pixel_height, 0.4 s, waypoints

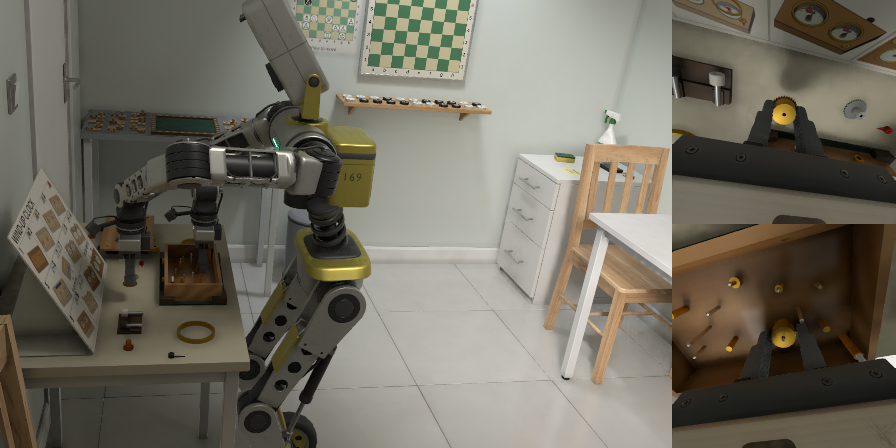R -262 825 1699, 0 100 0, -22 0 98, 32. L -405 795 1535, 0 100 0, -22 0 98, 26. Base. Camera 854, 4 37 93, 99 -11 0

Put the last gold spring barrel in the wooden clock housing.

R201251064501500500500 L137266086500500500475 B500500500
